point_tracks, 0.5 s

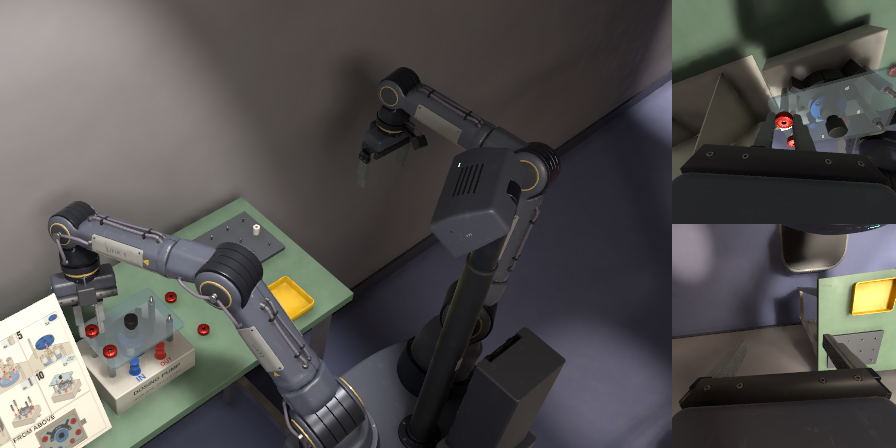R 100 -118 1868, -12 70 70, -73 42 -54, 110. L -465 197 1613, 0 88 48, 92 -18 33, 24. Base. Camera 1479, 12 -70 -71
0: (389.7, 127.0, 1.784)
1: (401.0, 158.3, 1.903)
2: (359.4, 180.9, 1.833)
10: (81.2, 273.0, 1.556)
11: (102.2, 324.1, 1.620)
12: (78.3, 329.4, 1.605)
base: (0.000, 0.000, 0.000)

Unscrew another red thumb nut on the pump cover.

0: (389.5, 126.9, 1.784)
1: (400.9, 158.3, 1.903)
2: (359.3, 180.8, 1.833)
10: (80.7, 272.9, 1.557)
11: (105.4, 323.1, 1.624)
12: (73.2, 330.0, 1.604)
